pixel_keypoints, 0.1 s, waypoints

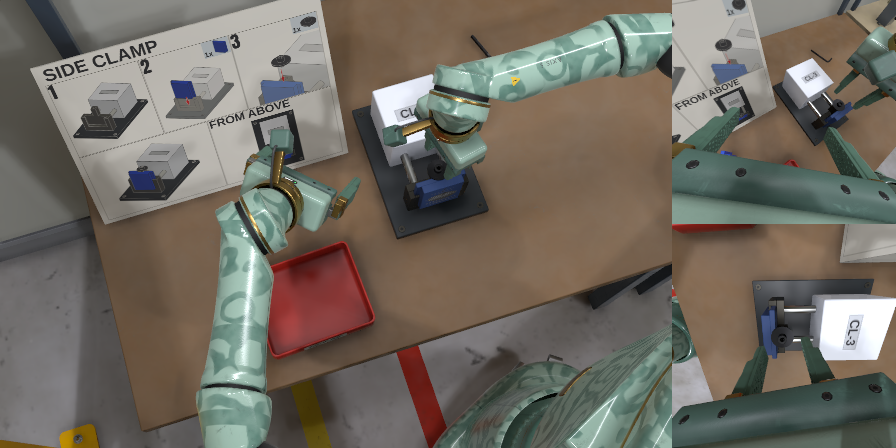R 158 -99 1213, 1 31 95, -50 -82 27, 44. L -30 -77 1124, 33 -39 86, 89 42 -14, 110. Base. Camera 1273, 0 -31 -95

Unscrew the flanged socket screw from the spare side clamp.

R614352505615427505593376505 L442462501518445500436386502 B500500500
